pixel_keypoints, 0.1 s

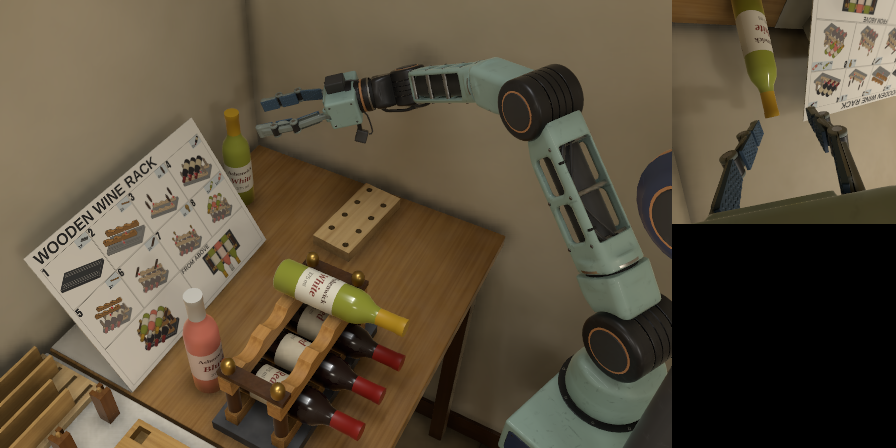R -130 -211 1375, -96 17 24, -4 73 -68, 69. Base. Camera 1070, 0 -71 -71

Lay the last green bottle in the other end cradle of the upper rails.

R492324512439318513431357512 B500500500
